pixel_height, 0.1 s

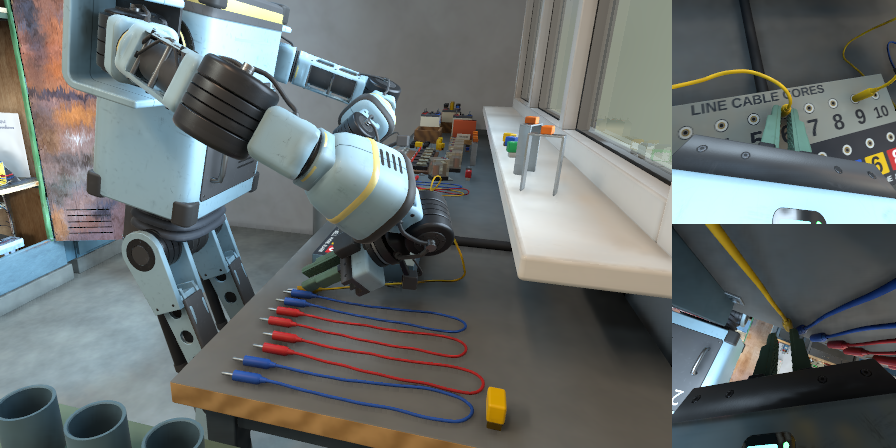R -35 318 680, -79 54 28, 4 50 -87, 17. L 146 290 924, 50 76 -41, -63 -1 -78, 11. Base. Camera 347, 1 32 95, 100 -2 0

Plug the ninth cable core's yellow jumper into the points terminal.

R310280024493500500500 L403215058500500500490
